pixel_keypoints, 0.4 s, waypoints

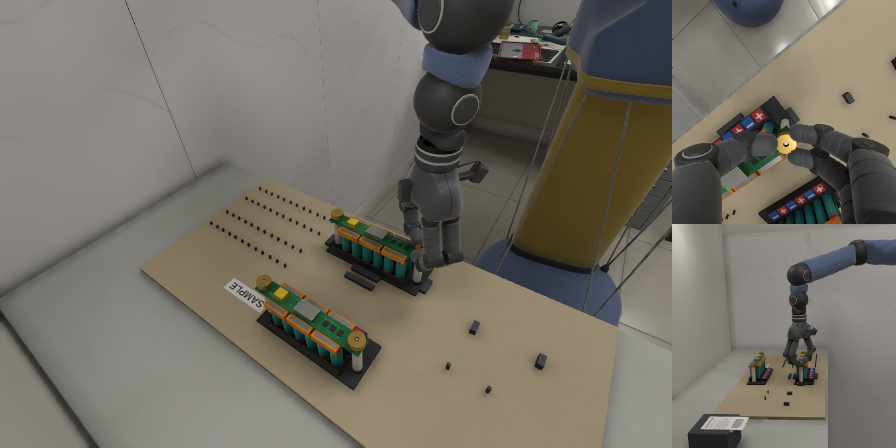R 146 46 577, 6 74 67, 23 65 -73, 11, tips 0 -19 158, 15 15 160, -15 15 160. Base. Camera 529, -5 -74 -67

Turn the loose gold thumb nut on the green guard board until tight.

R595456500587533492583544510t500504498i500495498m500495497 B500500500
